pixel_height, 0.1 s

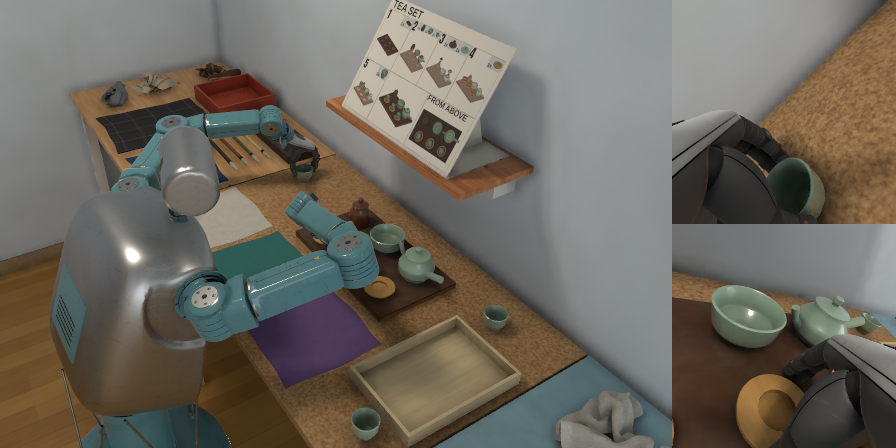R 47 1064 1312, 7 97 25, 98 -2 -21, 96, tips 15 -12 123, 21 105 124, 4 106 125. L -90 1059 1751, -1 100 0, -84 0 -55, 48, tips 15 -13 124, 21 -76 125, 4 -76 125. Base. Camera 1098, 1 59 81, 100 -1 0

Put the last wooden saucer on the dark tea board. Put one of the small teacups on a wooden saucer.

R349257037t500500500m500500500 L303169039500500500485t501488499i500508499m500505499 B500500500
